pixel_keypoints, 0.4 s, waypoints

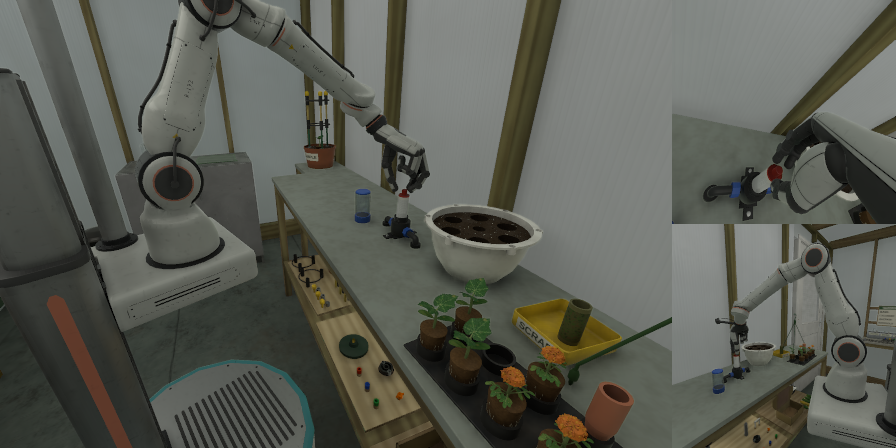R 210 -119 960, 6 92 39, 99 1 -16, 26, tips 19 42 176, 36 87 179, 8 90 177, -15 61 80, -31 59 72. Base. Camera 455, -2 -91 -41

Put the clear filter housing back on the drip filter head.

R563362507547422498573422508t501480501i498522499m501518501r501497510l500496507 B500500500
